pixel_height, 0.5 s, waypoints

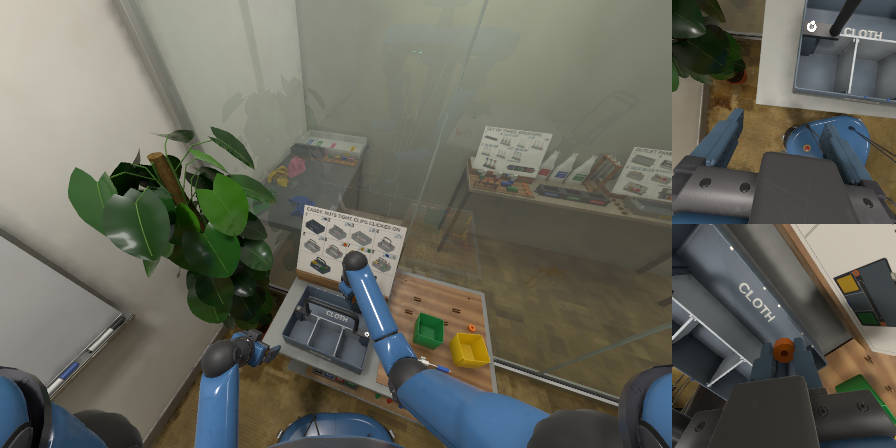R 60 791 401, 1 100 0, 75 0 66, 25. L -230 756 233, 9 90 42, 92 9 -39, 94. Base. Camera 994, 0 71 71, 100 0 0

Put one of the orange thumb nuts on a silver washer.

R318286205500485502475 L261342238499499500500 B500500500
